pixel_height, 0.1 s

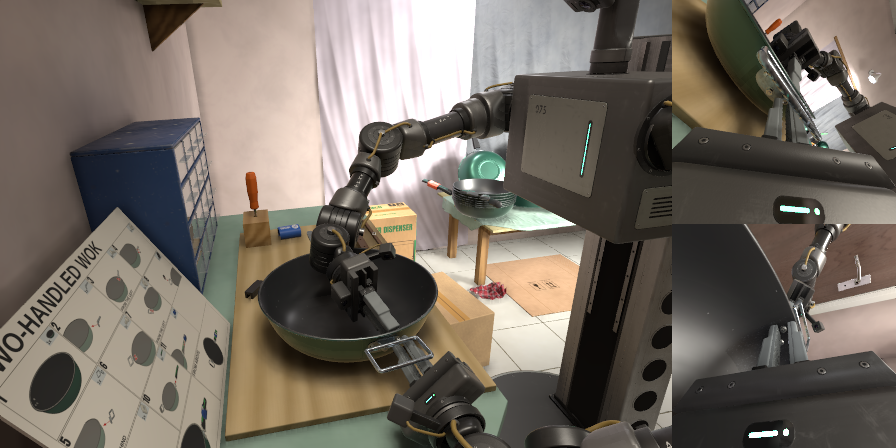R 65 389 537, 45 29 -85, 3 -95 -31, 13. L 84 403 507, -28 -9 96, 71 -69 15, 7. Base. Camera 475, -2 36 93, 100 5 0

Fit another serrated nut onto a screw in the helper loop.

R390329086499500501500 L404348072500500500494
